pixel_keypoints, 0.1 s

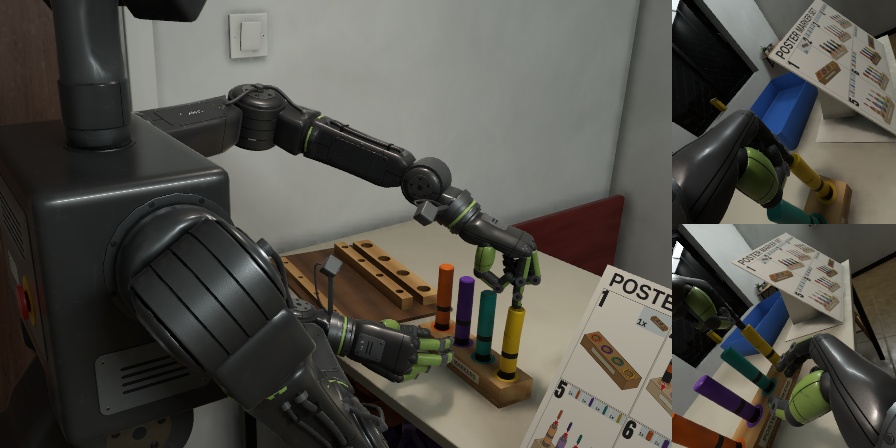R 152 179 1105, 77 6 64, 60 30 -74, 33, tips 15 23 124, 24 70 125, 6 71 125, -10 40 66, -22 39 59. L 268 114 1063, 21 96 20, -91 12 40, 0, tips 21 -44 80, 17 -48 124, 6 -43 74, -10 -41 66, -22 -39 60. Base. Camera 1405, 2 -93 -36

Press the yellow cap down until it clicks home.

R541676500586662498608681502t500500500i500501500m500500500r500500499l500500500 L662520508667634508680633508t500500500i500500500m500500500r500501501l500501501 B500500500
